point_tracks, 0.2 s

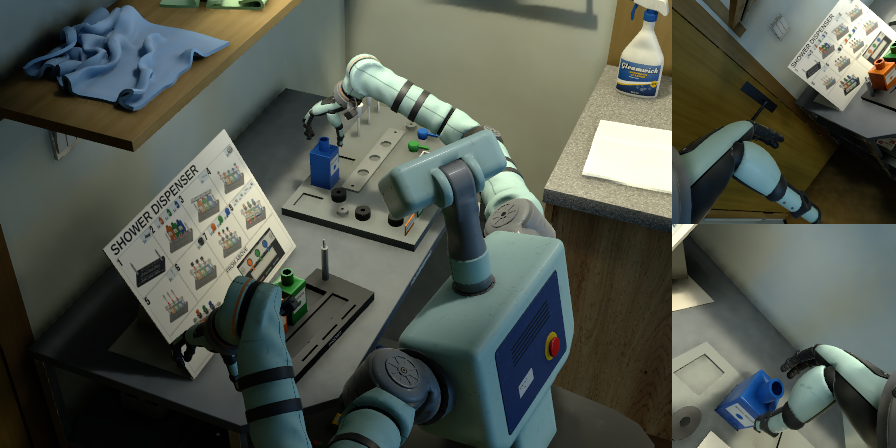R -25 -192 2190, 2 79 62, -90 -26 36, 62, tips 13 2 105, 18 76 105, 3 76 105. L -176 209 1390, 2 79 61, 84 32 -45, 81, tips 13 10 103, 18 -89 104, 3 -90 105. Base. Camera 1329, -2 -79 -61
0: (322.2, 90.3, 2.116)
1: (340.0, 141.3, 2.175)
2: (307.5, 133.0, 2.205)
3: (0.013, 0.002, 0.105)
4: (0.018, 0.076, 0.105)
5: (0.003, 0.076, 0.105)
10: (201.7, 308.1, 1.316)
11: (238.8, 384.4, 1.367)
12: (183.5, 356.9, 1.412)
13: (0.013, 0.010, 0.103)
14: (0.018, -0.089, 0.104)
15: (0.003, -0.090, 0.105)
base: (0.000, 0.000, 0.000)

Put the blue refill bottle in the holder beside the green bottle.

0: (321.9, 91.9, 2.117)
1: (339.7, 142.6, 2.176)
2: (307.3, 134.3, 2.205)
4: (0.018, 0.075, 0.105)
10: (201.7, 308.2, 1.316)
11: (238.9, 384.5, 1.367)
12: (183.6, 356.9, 1.412)
